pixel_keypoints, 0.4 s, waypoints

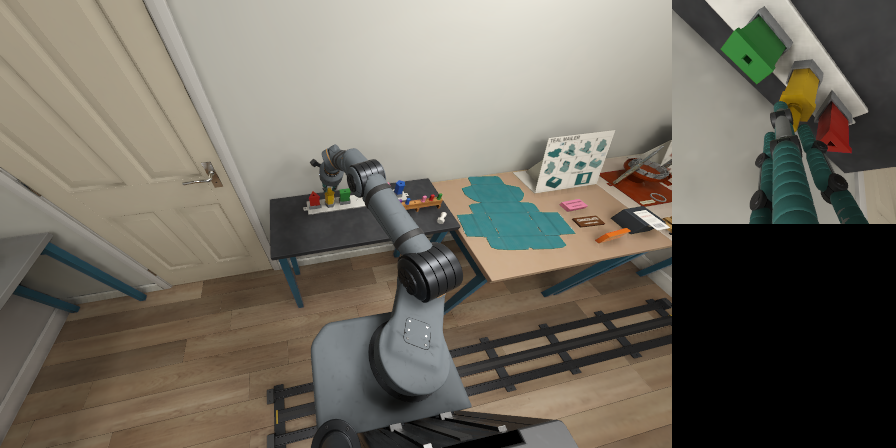R -33 -179 1095, -8 20 98, 18 97 -18, 31. Base. Head -9 52. Camera 882, 0 -61 -79

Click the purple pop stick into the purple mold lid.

R496416459
